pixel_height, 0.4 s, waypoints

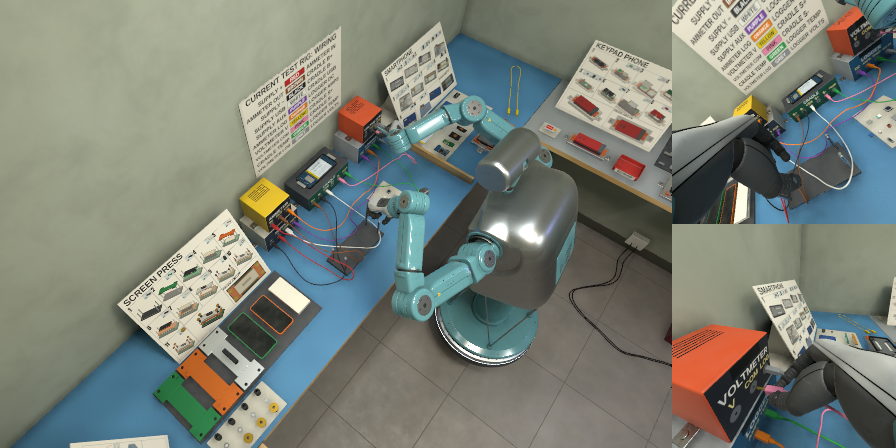R 168 1328 1251, -51 75 42, 64 0 77, 0, tips 16 35 125, 16 57 125, 7 45 62. L 131 1249 804, 2 100 3, 86 0 -51, 11, tips 15 -28 125, 15 -66 125, 6 -43 74. Base. Camera 1474, -1 85 53, 100 1 0

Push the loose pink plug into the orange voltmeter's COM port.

R379131145500500500499t500509498i501491498m500500501 L378218224500499501499t499500499i500501500m500500500 B500500500
